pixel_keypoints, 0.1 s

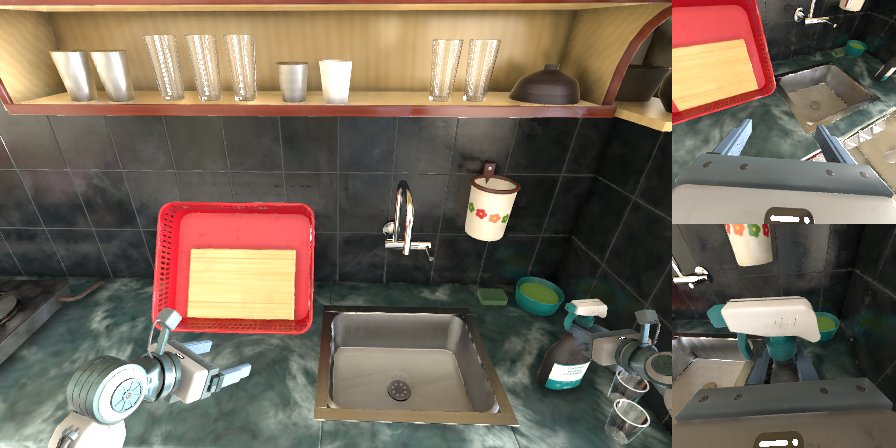R 572 242 813, -14 -15 98, 99 -7 13, 30. L -207 247 634, 43 16 89, 85 26 -46, 92. Head 2 29. Camera 960, 0 -87 -49

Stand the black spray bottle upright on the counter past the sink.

R788691498732654499748650498 L331721497409720498367679498
